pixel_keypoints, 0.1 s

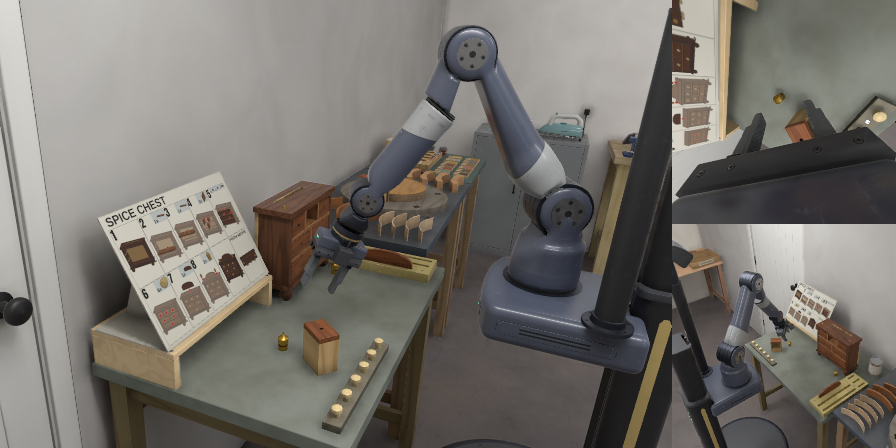R -37 131 1178, -45 83 32, 86 31 40, 58. Base. Camera 685, 5 -94 -35

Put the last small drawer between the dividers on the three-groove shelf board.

R497525455467603453502602460 B500500500
